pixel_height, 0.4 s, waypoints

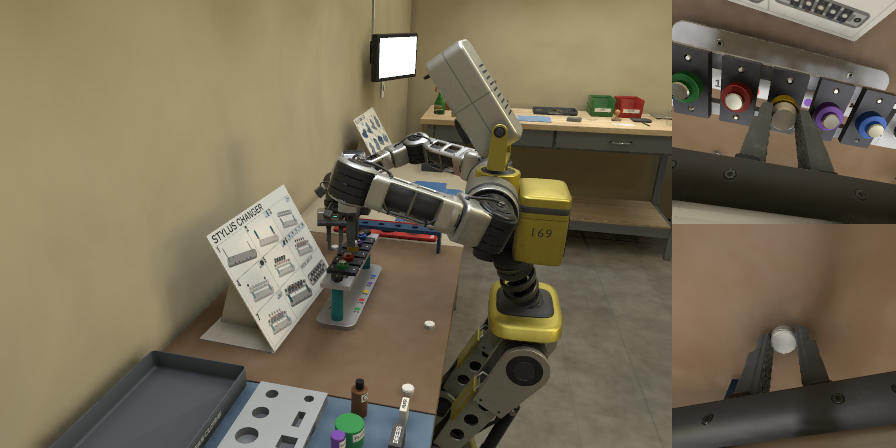R -2 690 1655, 0 100 0, -100 0 2, 24. L 44 546 1343, 0 100 0, 27 0 96, 24. Base. Camera 707, 0 35 94, 100 0 0

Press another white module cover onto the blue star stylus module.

R334236047499500500478 L351239161500500501476 B500500500
